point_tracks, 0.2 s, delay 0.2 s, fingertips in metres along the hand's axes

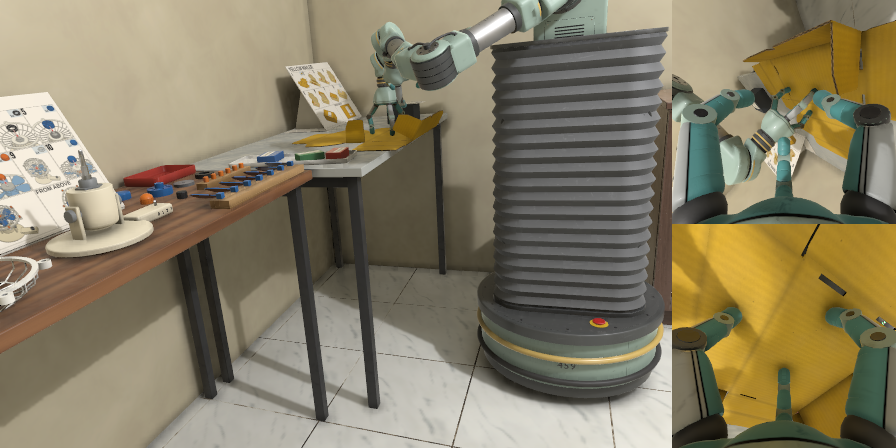R 186 -334 1853, 10 95 29, 91 3 -41, 104, tips 0 -60 147, 51 29 146, -53 30 146. L 217 -417 1645, 31 37 87, -13 93 -35, 75, tips 0 45 146, 40 -23 146, -40 -23 147. Base. Camera 1029, -10 -95 -30
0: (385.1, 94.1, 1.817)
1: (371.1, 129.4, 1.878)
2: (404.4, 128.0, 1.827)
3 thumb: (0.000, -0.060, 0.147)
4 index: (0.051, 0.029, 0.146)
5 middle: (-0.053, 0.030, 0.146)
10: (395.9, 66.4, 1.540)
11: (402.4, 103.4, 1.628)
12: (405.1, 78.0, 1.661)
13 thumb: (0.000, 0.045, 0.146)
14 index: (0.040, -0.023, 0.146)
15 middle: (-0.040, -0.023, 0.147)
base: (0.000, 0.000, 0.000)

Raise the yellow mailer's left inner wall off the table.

0: (386.2, 98.0, 1.820)
1: (374.0, 133.1, 1.878)
2: (403.6, 131.9, 1.834)
3 thumb: (0.000, -0.062, 0.146)
4 index: (0.043, 0.024, 0.148)
5 middle: (-0.047, 0.034, 0.147)
10: (399.2, 66.3, 1.513)
11: (395.1, 107.0, 1.596)
12: (405.9, 84.8, 1.636)
13 thumb: (0.000, 0.046, 0.147)
15 middle: (-0.039, -0.023, 0.147)
